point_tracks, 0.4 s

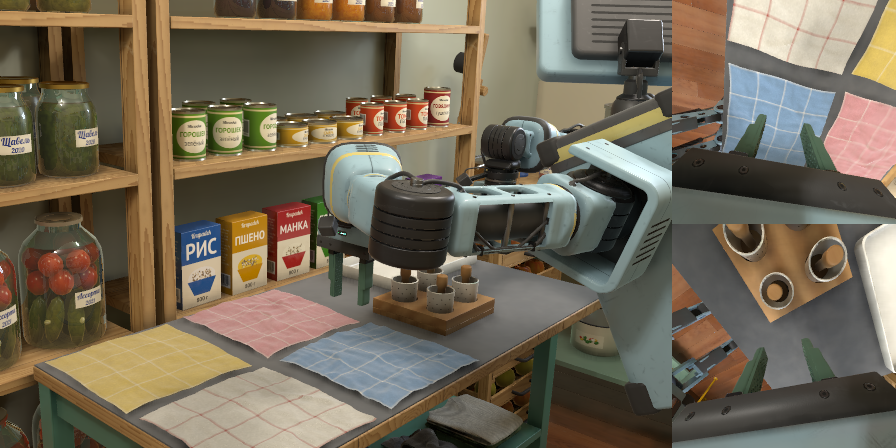R 332 38 1622, -3 97 24, -53 -22 82, 49. L 23 114 1286, -3 97 25, -75 -19 63, 49. Base. Camera 575, 3 -97 -25
0: (499.1, 184.4, 1.593)
1: (506.3, 245.0, 1.594)
2: (483.1, 237.2, 1.650)
10: (351.4, 221.6, 1.255)
11: (333.0, 286.9, 1.308)
12: (364.8, 297.2, 1.264)
base: (0.000, 0.000, 0.000)

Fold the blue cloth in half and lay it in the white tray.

0: (503.9, 183.5, 1.598)
1: (513.3, 243.5, 1.604)
2: (485.1, 236.7, 1.651)
10: (350.6, 222.9, 1.248)
11: (332.1, 288.6, 1.301)
12: (364.1, 299.0, 1.257)
